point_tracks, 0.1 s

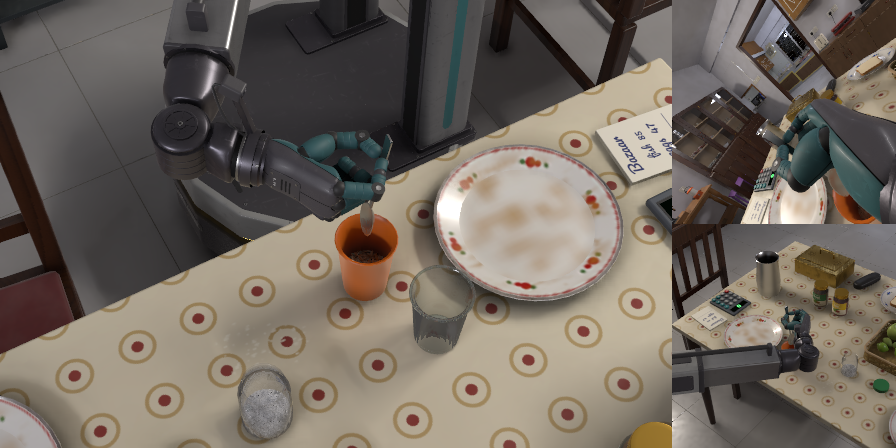R 58 -74 1243, 91 -29 29, 40 76 -51, 0, tips 18 37 104, 19 57 104, 7 33 70, -8 29 65, -17 31 57. Camera 1243, 0 -56 -83
0: (287.4, 186.6, 1.208)
1: (383.5, 149.8, 1.248)
2: (391.2, 162.9, 1.238)
3: (0.018, 0.037, 0.104)
4: (0.019, 0.057, 0.104)
5: (0.007, 0.033, 0.070)
6: (-0.008, 0.029, 0.065)
7: (-0.017, 0.031, 0.057)

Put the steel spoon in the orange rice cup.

0: (296.4, 204.9, 1.234)
1: (387.9, 167.2, 1.279)
2: (396.2, 180.3, 1.269)
3: (0.018, 0.043, 0.100)
4: (0.020, 0.051, 0.100)
6: (-0.008, 0.029, 0.064)
7: (-0.016, 0.031, 0.058)
